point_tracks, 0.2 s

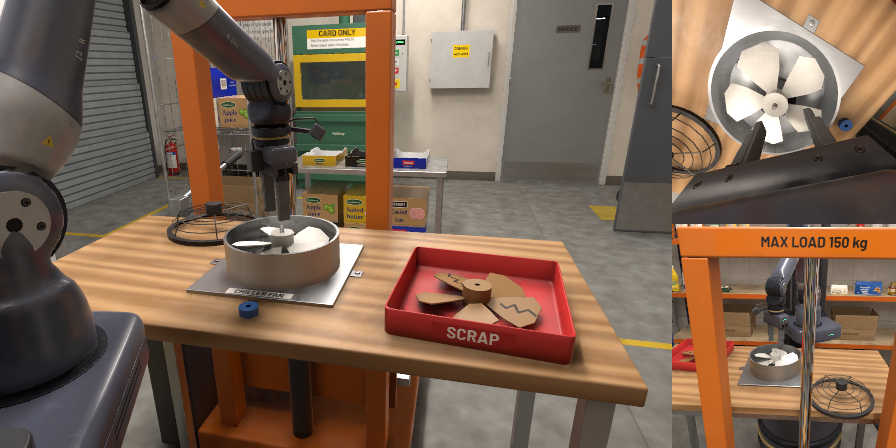R -110 -28 841, 3 94 33, 49 27 -83, 56. Base. Camera 373, -2 -95 -33
0: (270.9, 143.0, 0.801)
1: (268.1, 203.2, 0.872)
2: (283.8, 213.4, 0.809)
base: (0.000, 0.000, 0.000)

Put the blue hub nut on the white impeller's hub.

0: (261.4, 142.4, 0.755)
1: (262.7, 205.6, 0.828)
2: (271.6, 217.7, 0.760)
